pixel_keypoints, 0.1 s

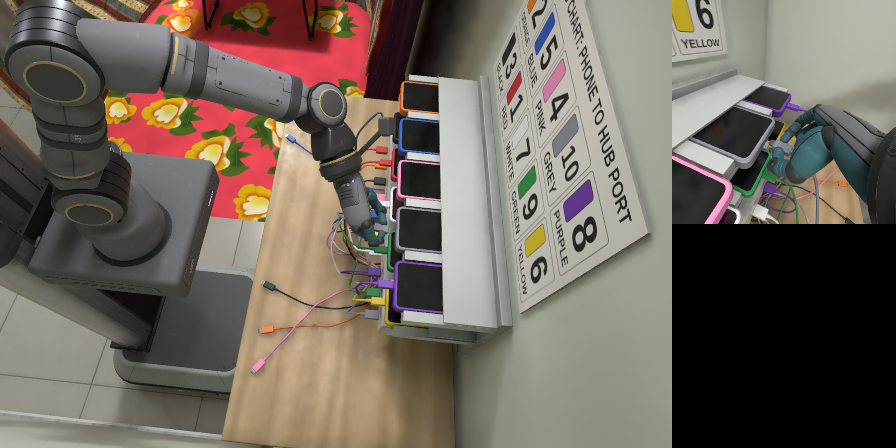R 76 13 670, 55 48 69, -13 86 -49, 4, tips 16 27 91, 15 48 91, 6 38 53. Base. Camera 832, 4 -46 -89

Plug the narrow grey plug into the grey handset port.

R505452505547503499545518503t501507497i501492495m500500501 B500500500
